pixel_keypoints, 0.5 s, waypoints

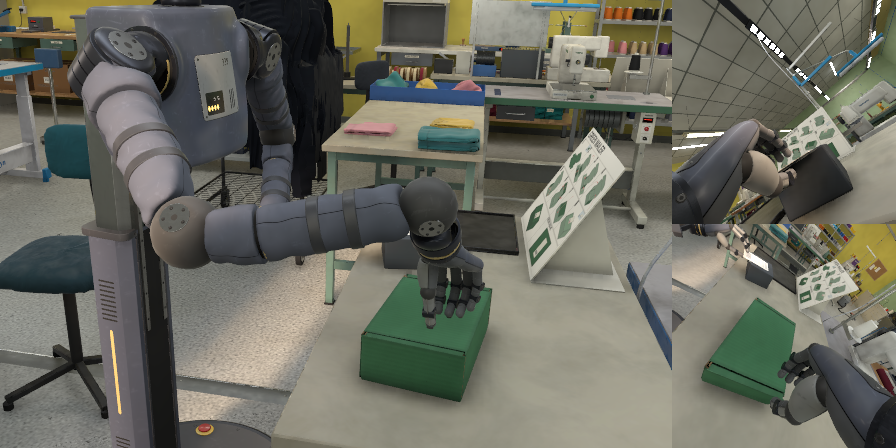R 148 130 966, -2 94 34, 50 -28 82, 30, tips 15 25 124, 21 69 126, 4 69 125, -13 70 122, -27 72 109. L 75 6 1501, 92 38 13, -40 86 32, 18, tips 15 -31 124, 21 -63 125, 4 -64 125, -12 -64 121, -28 -66 109. Base. Camera 591, 2 -94 -34

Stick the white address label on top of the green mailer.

R605516500592641498606620502t500500500i500500500m500500500r500500500l500500500 L487473500531512499537494501t500497500i500504500m500504500r500504500l501505500
